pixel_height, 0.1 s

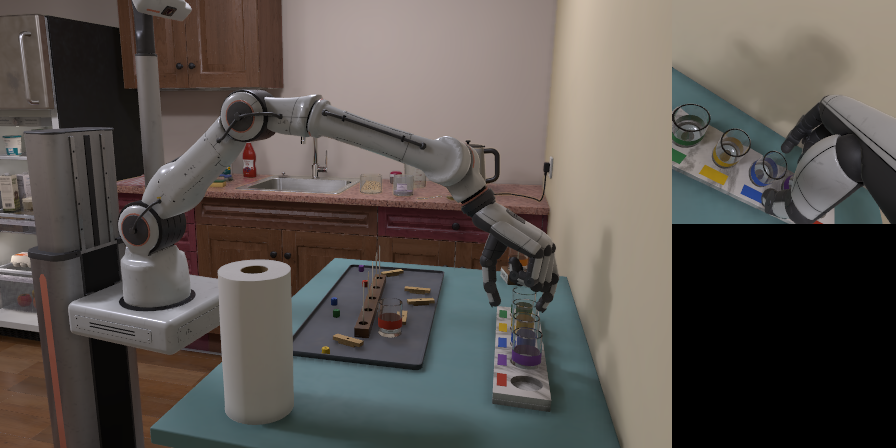R 344 375 1004, 0 100 0, 94 0 -34, 38, tips 21 25 176, 22 108 178, 9 61 101, -14 57 88, -31 57 80. Base. Camera 486, 0 22 98, 100 0 0

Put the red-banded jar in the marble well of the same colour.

R491290122500504500501t500500500i500500500m500501504r500500503l500500502 B500500500
